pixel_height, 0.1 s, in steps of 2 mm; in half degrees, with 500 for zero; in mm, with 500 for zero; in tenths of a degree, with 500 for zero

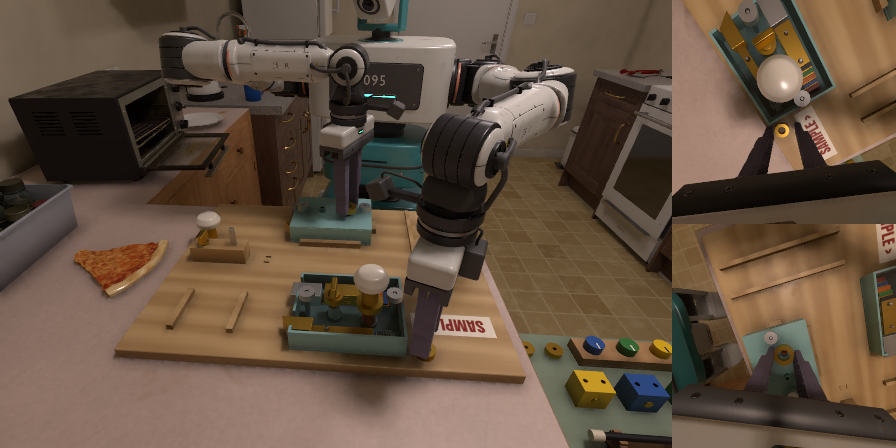R 23 349 629, 0 100 -1, -48 0 -88, 34. L 120 381 325, 0 100 0, 45 0 89, 39. Base. Camera 1331, 0 53 85, 100 0 0

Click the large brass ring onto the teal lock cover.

R346204489500500500466 L425333475 B500500500
